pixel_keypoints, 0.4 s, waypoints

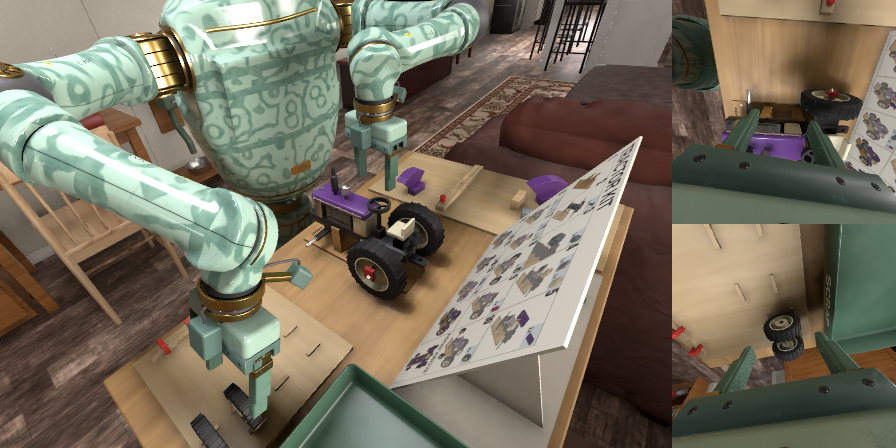R -127 196 420, -11 90 42, 75 35 -56, 83. L 77 -92 653, 9 78 62, 64 44 -64, 67. Base. Camera 498, -9 -78 -61

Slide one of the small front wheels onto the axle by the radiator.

R395620501374700498422776498 L556346479562452475550421487 B500500500
